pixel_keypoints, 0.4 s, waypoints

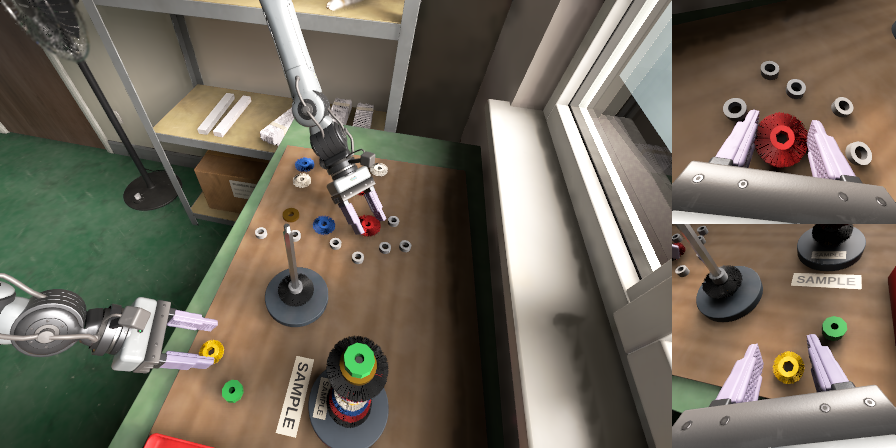R -219 199 550, 74 34 58, 13 76 -63, 53. L 77 -4 765, 45 89 12, -79 46 -40, 57. Base. Camera 615, 2 -64 -77

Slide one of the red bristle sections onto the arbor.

R291659500 L504401413513489413539470407 B500500500
